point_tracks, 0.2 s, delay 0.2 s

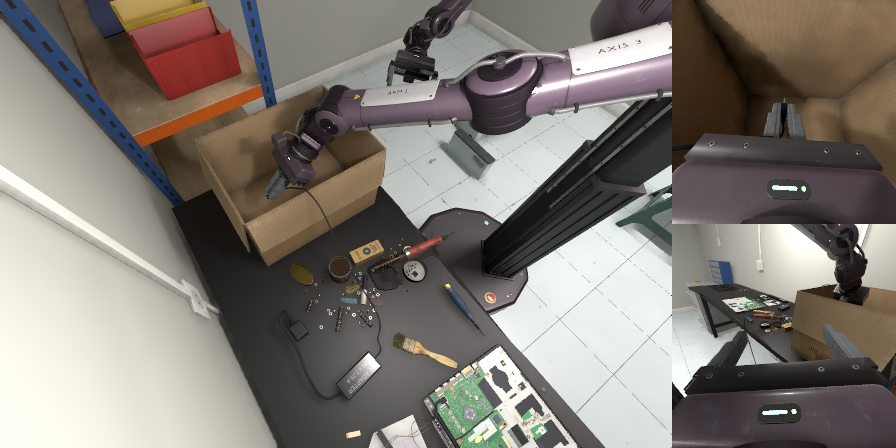R 207 -374 833, -20 89 -41, -97 -23 -4, 110. L -160 -80 749, -62 66 43, -52 -75 41, 9. Camera 1530, 0 -48 -88
0: (413.3, 59.5, 0.882)
1: (431.8, 94.3, 0.836)
2: (386.9, 82.5, 0.830)
10: (298.2, 154.4, 0.698)
11: (268.6, 186.8, 0.755)
12: (273.6, 194.9, 0.743)

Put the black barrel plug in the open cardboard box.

0: (413.3, 59.5, 0.882)
1: (431.8, 94.4, 0.836)
2: (386.9, 82.6, 0.830)
10: (297.9, 155.2, 0.701)
11: (267.1, 185.1, 0.762)
12: (275.3, 198.2, 0.743)
